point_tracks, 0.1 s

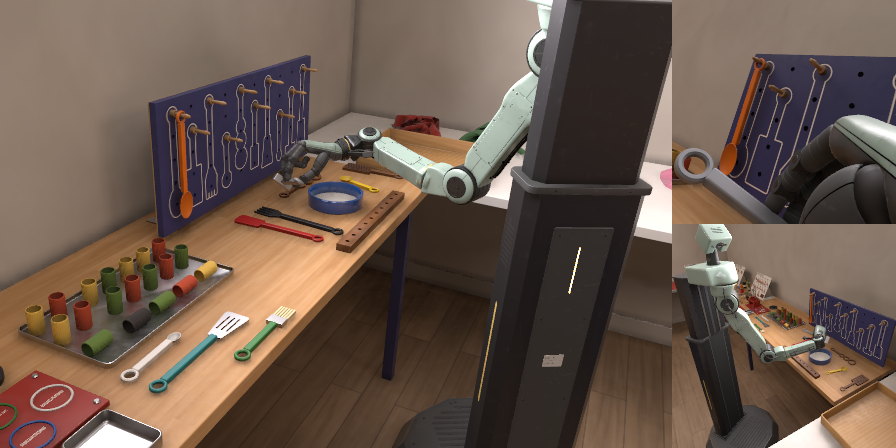R -120 -126 1766, -58 80 -13, -74 -59 -31, 10, tips 20 42 149, 31 71 150, 8 71 150, -13 51 67. Base. Camera 744, 5 -91 -42
0: (317.0, 144.0, 1.782)
1: (296.0, 181.2, 1.771)
2: (287.8, 174.6, 1.761)
3: (0.020, 0.042, 0.149)
4: (0.031, 0.071, 0.150)
5: (0.008, 0.071, 0.150)
6: (-0.013, 0.051, 0.067)
base: (0.000, 0.000, 0.000)

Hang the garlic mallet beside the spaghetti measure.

0: (325.0, 140.8, 1.825)
1: (297.4, 171.0, 1.806)
2: (292.6, 165.9, 1.804)
3: (0.023, 0.066, 0.140)
4: (0.029, 0.060, 0.146)
5: (0.007, 0.060, 0.145)
